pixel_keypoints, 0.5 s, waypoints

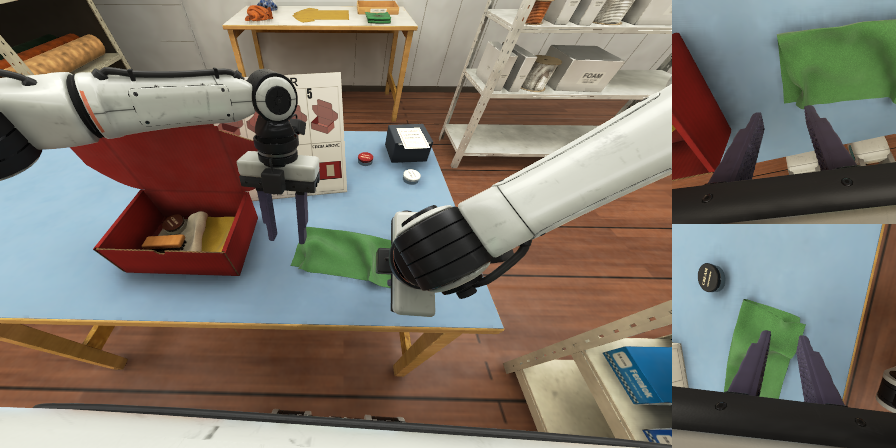R 111 88 463, 8 26 96, -6 97 -25, 34. L -100 22 507, -3 79 61, 99 10 -9, 52. Base. Head 3 50. Camera 492, 0 -64 -77

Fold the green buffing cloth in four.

R567539511551537509556583497 L435429461461510476427506475 B500500500 E501500
